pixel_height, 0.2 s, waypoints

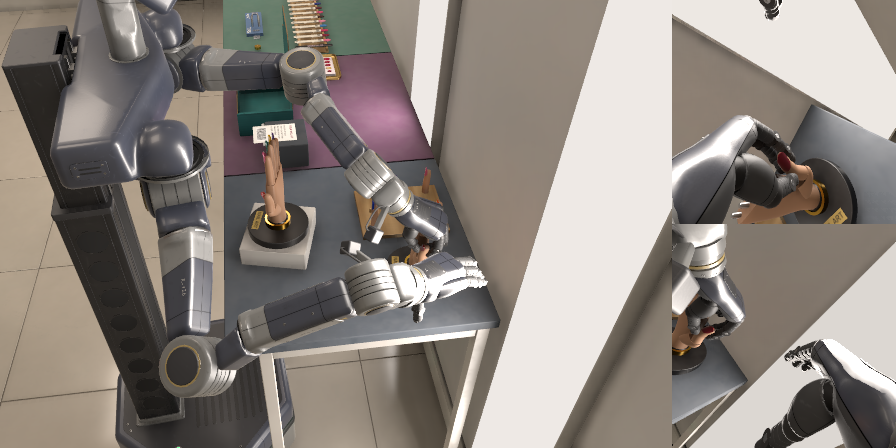R 181 830 700, 27 94 21, 75 -34 57, 96, tips 15 -12 123, 21 106 124, 4 106 125, -13 107 122, -28 104 102. L 176 904 882, 6 96 26, -97 0 23, 8, tips 16 -34 124, 23 -59 126, 6 -54 125, -10 -43 56, -22 -42 51. Base. Camera 1046, 0 69 73, 100 0 0

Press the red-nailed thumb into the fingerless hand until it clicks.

R442293215500500500500r500500500 L422251126500500501492t503479493i497517493m500503499r500500500l501501501 B500500500
